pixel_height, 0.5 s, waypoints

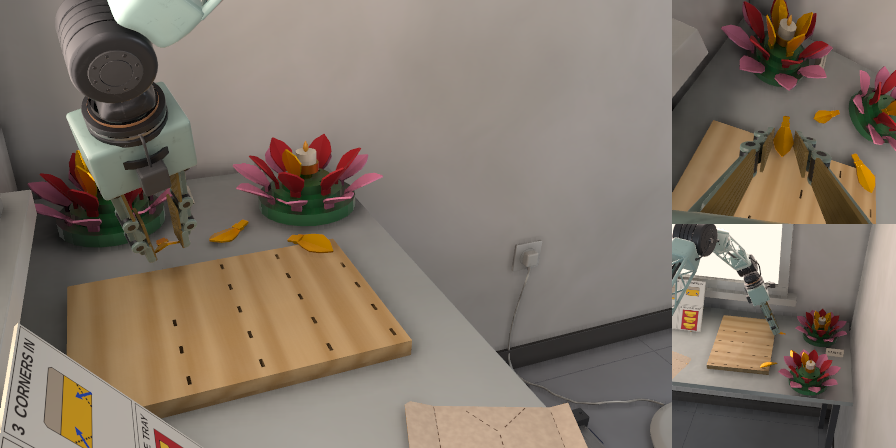R -248 429 786, -6 89 45, 85 -20 49, 39. Base. Camera 506, 0 46 89, 100 0 0

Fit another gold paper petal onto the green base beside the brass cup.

R217235088491464445499 B500500500
